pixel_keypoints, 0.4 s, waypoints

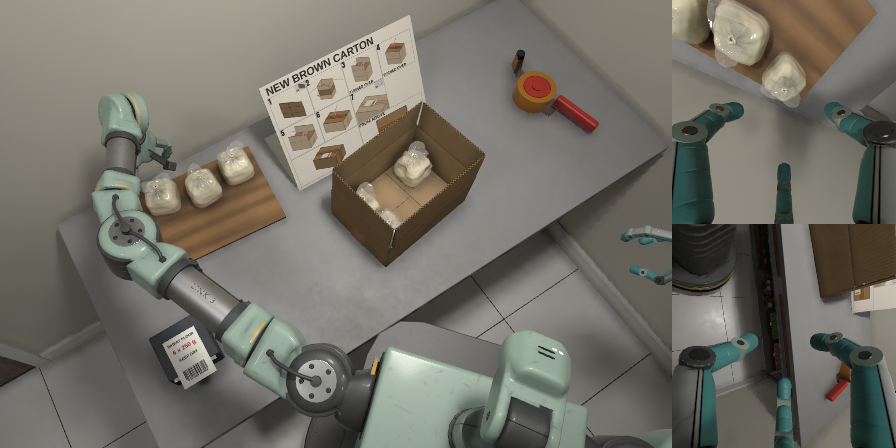R 631 53 1114, -57 4 82, 6 -99 9, 66, tips 0 -41 147, 36 21 147, -35 20 146. L -444 -135 1210, -21 28 94, 0 96 -29, 100, tips 0 58 147, 50 -29 147, -50 -29 147. Base. Camera 1252, 0 -40 -92

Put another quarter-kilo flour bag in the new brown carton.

R858536500798569500798504500t500500500i500500500m500500500 L319423608324486598323416597t500500500i500500500m500500500 B500500500
